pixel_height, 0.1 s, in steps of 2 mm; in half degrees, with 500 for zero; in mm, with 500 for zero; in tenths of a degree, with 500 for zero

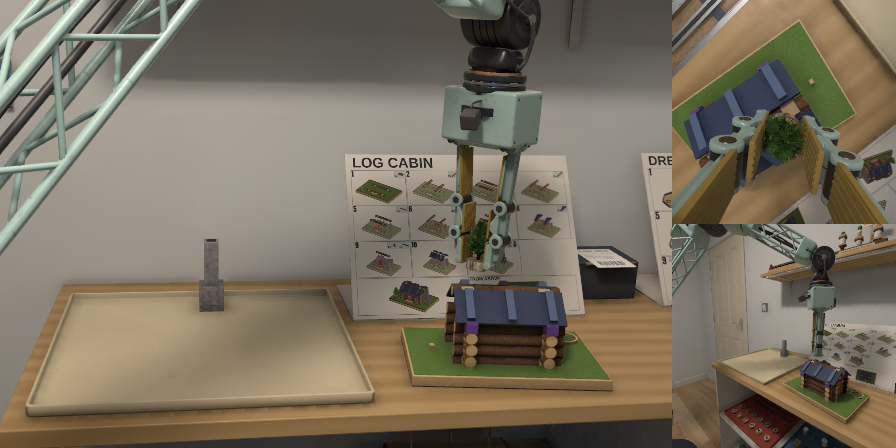R 226 356 1248, -2 100 -1, -75 -1 66, 35. Base. Camera 1355, 1 25 97, 100 -3 0

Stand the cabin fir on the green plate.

R514247499502503498495 B500500500
